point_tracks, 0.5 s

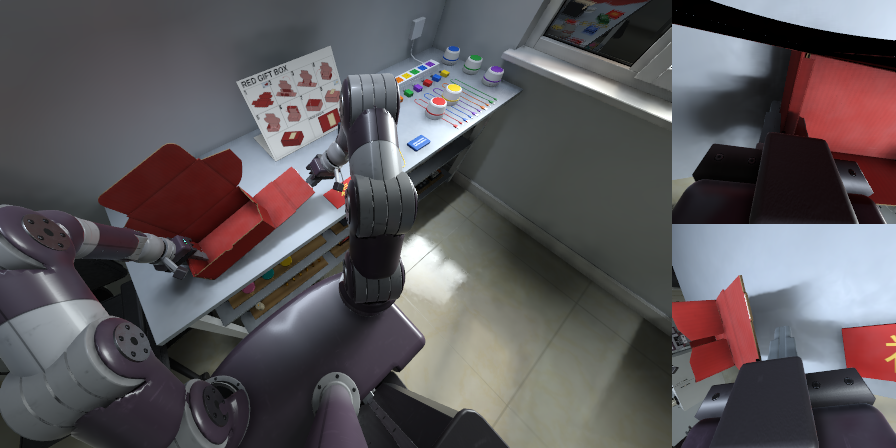R -97 -132 796, -60 43 67, 67 -18 72, 0. L -425 110 724, 19 29 94, 76 -65 5, 13. Base. Camera 711, 0 -50 -86
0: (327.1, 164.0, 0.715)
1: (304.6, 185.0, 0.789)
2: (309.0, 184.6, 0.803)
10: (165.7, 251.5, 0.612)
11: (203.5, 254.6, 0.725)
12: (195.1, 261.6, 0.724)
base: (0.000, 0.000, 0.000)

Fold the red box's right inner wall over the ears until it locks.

0: (326.5, 164.3, 0.714)
1: (304.1, 185.3, 0.788)
2: (308.5, 184.9, 0.803)
10: (165.6, 251.4, 0.612)
11: (201.7, 255.8, 0.725)
12: (196.7, 260.0, 0.724)
